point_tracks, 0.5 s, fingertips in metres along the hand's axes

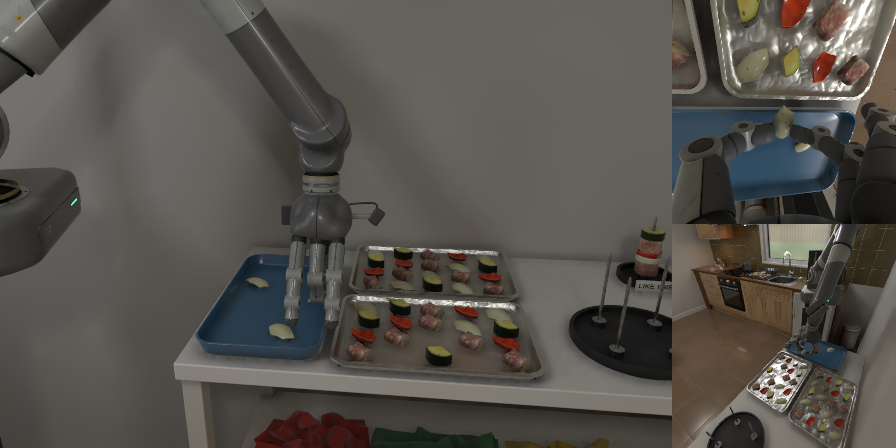R -25 120 944, -1 98 20, -11 20 -97, 17, tips 0 -23 158, 30 105 170, 0 17 160, -30 105 171. Base. Camera 491, -1 -94 -35
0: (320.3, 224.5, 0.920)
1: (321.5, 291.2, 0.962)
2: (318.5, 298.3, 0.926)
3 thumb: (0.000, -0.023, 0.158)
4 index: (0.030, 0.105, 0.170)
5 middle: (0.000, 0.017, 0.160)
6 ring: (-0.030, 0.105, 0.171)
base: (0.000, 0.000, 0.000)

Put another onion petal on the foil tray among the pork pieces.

0: (355.1, 228.6, 0.883)
1: (358.8, 298.6, 0.920)
2: (369.1, 300.9, 0.905)
3 thumb: (0.000, -0.020, 0.156)
4 index: (0.030, 0.106, 0.170)
5 middle: (0.000, 0.014, 0.158)
6 ring: (-0.030, 0.105, 0.170)
